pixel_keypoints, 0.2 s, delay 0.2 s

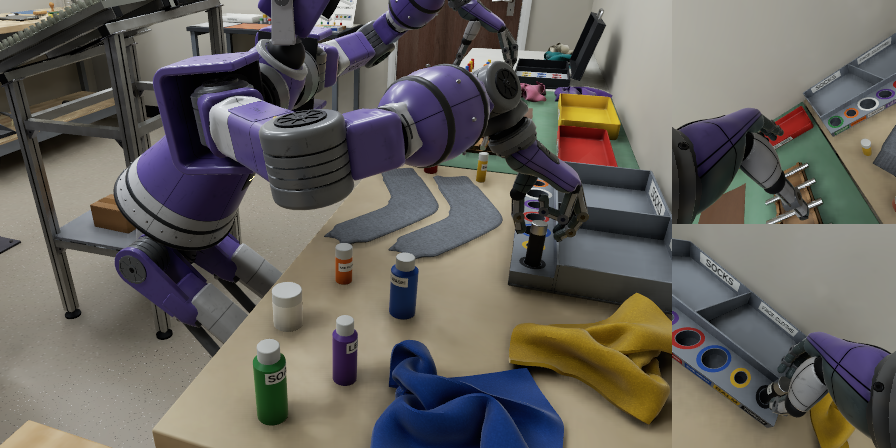R 304 5 813, -1 90 44, 97 12 -22, 38, tips 15 20 125, 24 73 125, 6 73 125, -10 40 63. L 334 -363 1241, 0 90 45, -97 -12 23, 96, tips 15 12 123, 21 -106 124, 4 -106 125, -12 -107 122. Base. Camera 455, 0 -89 -45

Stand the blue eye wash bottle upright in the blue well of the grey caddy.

R717387499681498499724505498t500498500i500502500m500502500r500500502 B500500500
